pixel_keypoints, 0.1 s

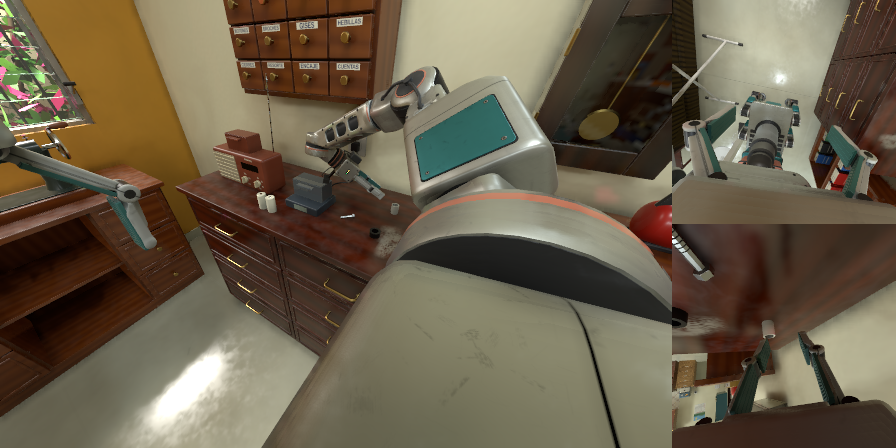R 148 -122 809, 77 48 43, -8 -59 80, 50. L -248 62 192, 0 80 59, 53 -50 68, 144. Camera 461, 0 -80 -59

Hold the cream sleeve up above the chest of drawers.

R520424496547459490544444491 L095402501
